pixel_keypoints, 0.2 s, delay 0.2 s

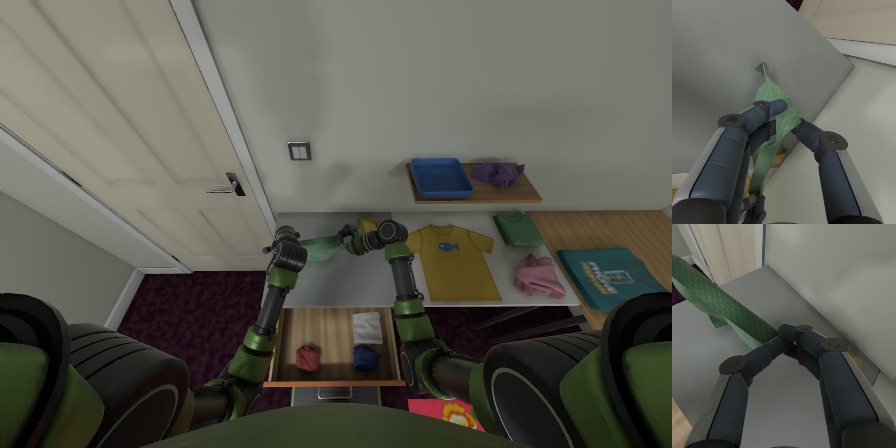R 22 44 859, -47 -16 87, 62 -76 20, 0, tips 0 -1 143, 12 3 146, -12 4 146. L -162 77 839, -4 23 97, -39 -90 19, 0, tips 0 2 145, 12 -5 147, -12 -4 147. Base. Head 0 55. Camera 1758, 0 -57 -82

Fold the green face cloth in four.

R510497506491494502493488503t500526482i500478487m500478487 L439500486443507487445515488t500470479i500526485m500524486 B500500500
